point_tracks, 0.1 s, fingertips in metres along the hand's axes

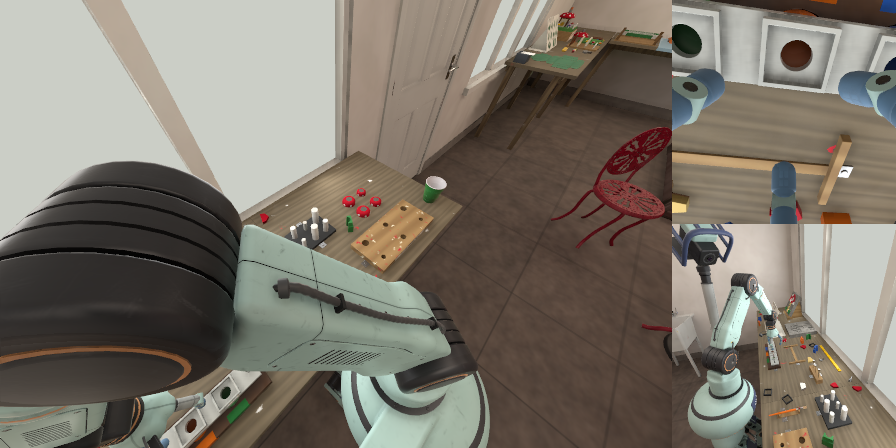R -340 404 475, -2 63 78, -92 29 -26, 77, tips 0 -47 147, 38 23 147, -41 24 147. Base. Camera 725, 0 -63 -78
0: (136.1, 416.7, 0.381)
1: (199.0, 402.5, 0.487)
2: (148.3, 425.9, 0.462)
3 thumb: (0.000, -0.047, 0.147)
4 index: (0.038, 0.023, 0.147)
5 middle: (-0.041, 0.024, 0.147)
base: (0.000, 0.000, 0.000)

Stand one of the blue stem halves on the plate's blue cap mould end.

0: (125.3, 384.0, 0.397)
1: (182.9, 375.9, 0.505)
2: (144.2, 400.3, 0.477)
3 thumb: (0.000, -0.036, 0.147)
4 index: (0.027, 0.017, 0.147)
5 middle: (-0.030, 0.018, 0.147)
